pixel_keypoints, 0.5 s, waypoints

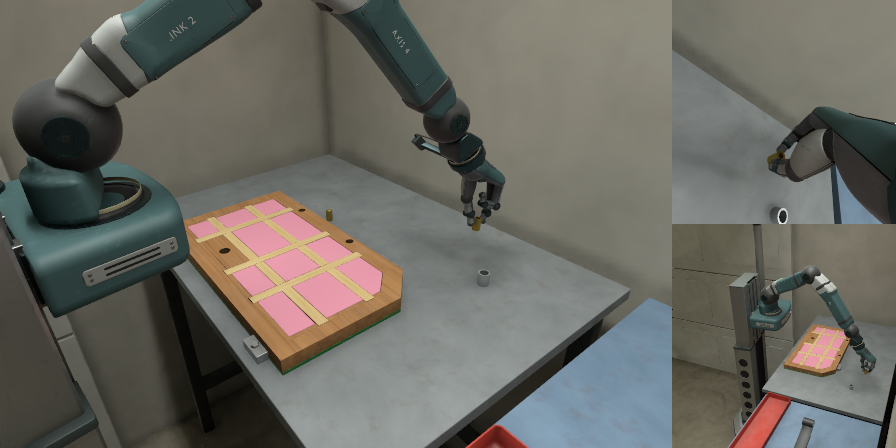R 277 -11 901, -1 90 44, 92 -16 36, 3, tips 15 34 124, 16 60 125, 6 44 67. Base. Camera 524, -5 -88 -48

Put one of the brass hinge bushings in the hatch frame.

R555383600546466587551465588t501506498i501494498m500500500
